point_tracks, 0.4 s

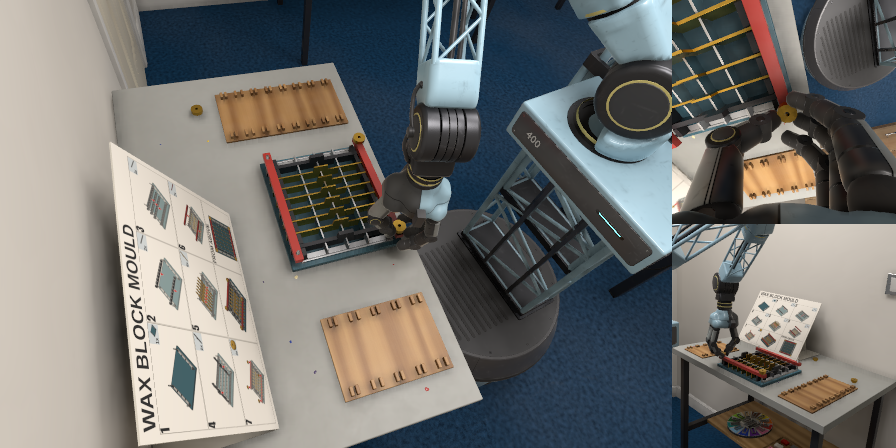R 121 11 879, -11 50 86, 99 8 8, 14, tips 0 -15 174, 30 11 176, 0 22 176, -30 7 174. Camera 1610, 11 -50 -86
0: (413.4, 194.1, 0.777)
1: (388.7, 227.8, 0.878)
2: (406.0, 229.2, 0.881)
3: (0.000, -0.015, 0.174)
4: (0.030, 0.011, 0.176)
5: (0.000, 0.022, 0.176)
6: (-0.030, 0.007, 0.174)

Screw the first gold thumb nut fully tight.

0: (412.9, 192.8, 0.777)
1: (392.4, 224.9, 0.881)
2: (401.5, 230.0, 0.878)
3: (0.000, 0.000, 0.168)
4: (0.030, 0.007, 0.175)
5: (0.000, 0.017, 0.175)
6: (-0.030, 0.008, 0.175)
